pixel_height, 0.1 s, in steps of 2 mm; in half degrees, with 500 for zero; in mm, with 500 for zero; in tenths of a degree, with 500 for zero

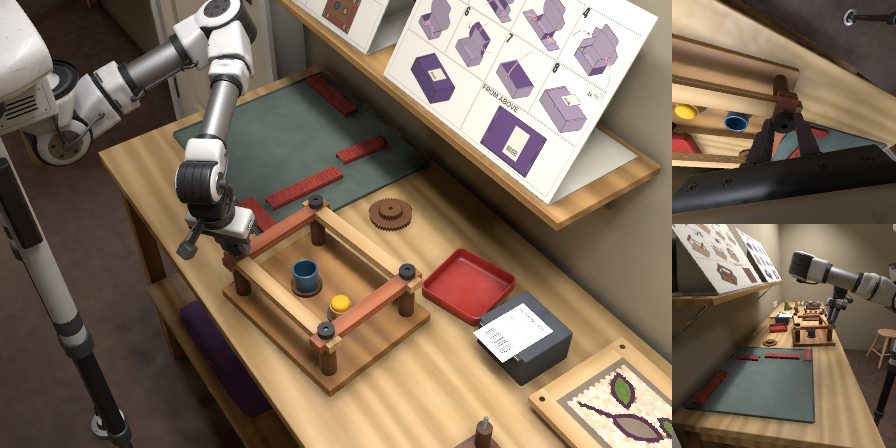R -229 1069 1029, 11 95 29, -94 0 34, 29. Base. Camera 2018, -3 70 71, 100 4 0

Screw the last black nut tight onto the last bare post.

R235247471500500500487 B500500500
